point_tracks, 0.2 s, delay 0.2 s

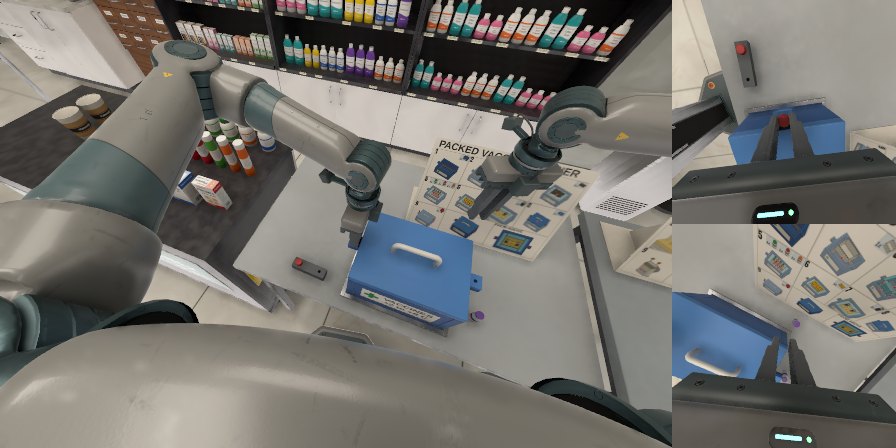R 359 -27 565, 0 53 85, 100 2 -1, 18. L 55 37 610, 1 53 85, 37 -79 49, 20. Base. Camera 692, 0 -53 -85
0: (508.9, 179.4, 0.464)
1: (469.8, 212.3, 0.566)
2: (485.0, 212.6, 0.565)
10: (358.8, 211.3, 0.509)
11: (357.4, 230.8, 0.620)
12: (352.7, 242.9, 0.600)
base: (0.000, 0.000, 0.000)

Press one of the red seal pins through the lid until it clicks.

0: (508.8, 179.4, 0.464)
1: (469.8, 212.2, 0.566)
2: (485.0, 212.6, 0.566)
10: (358.7, 211.3, 0.508)
11: (358.0, 229.4, 0.622)
12: (352.0, 244.5, 0.598)
